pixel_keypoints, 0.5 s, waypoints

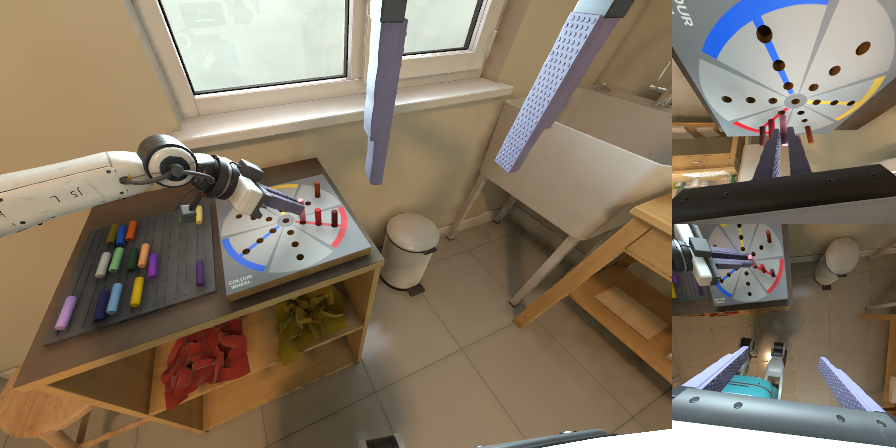R 105 -60 238, 0 70 71, 99 -11 10, 128. L -93 -40 558, 56 19 81, -62 -56 56, 13. Base. Camera 450, 0 -70 -71

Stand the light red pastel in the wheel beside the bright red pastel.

R667151502 L415454513455472507462482514 B500500500
